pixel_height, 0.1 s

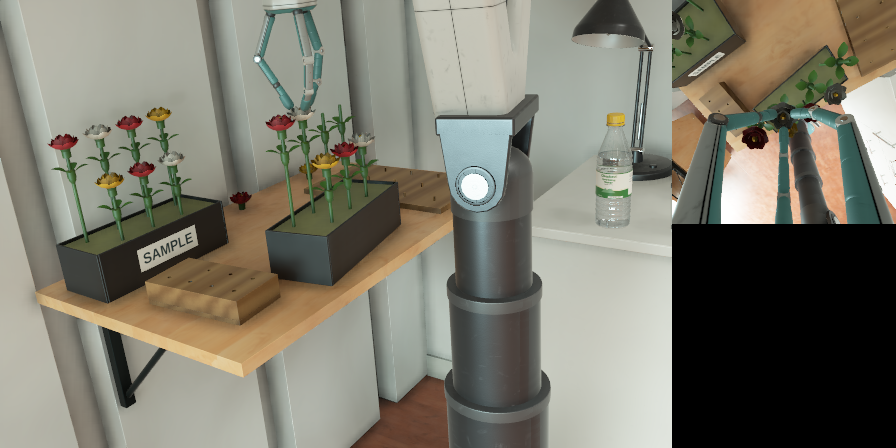R -81 224 1191, -1 100 0, 99 1 -14, 24, tips 0 -18 199, 16 9 199, -16 9 199. Base. Camera 498, -4 35 94, 99 10 0

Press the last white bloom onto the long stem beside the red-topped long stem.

R301110259500500499488t500500500i498500500m501499500 B500500500
